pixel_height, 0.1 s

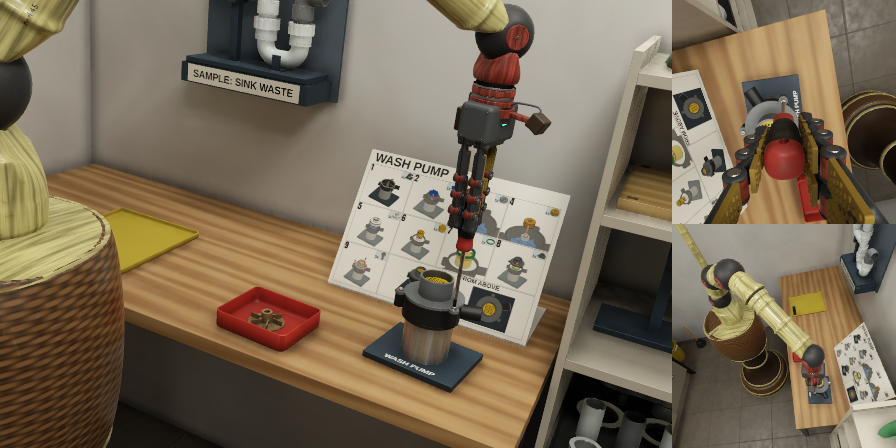R 251 371 1071, 0 100 0, -62 0 -79, 30. Base. Camera 666, 4 36 93, 99 -11 0

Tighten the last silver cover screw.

R469215292500562500491
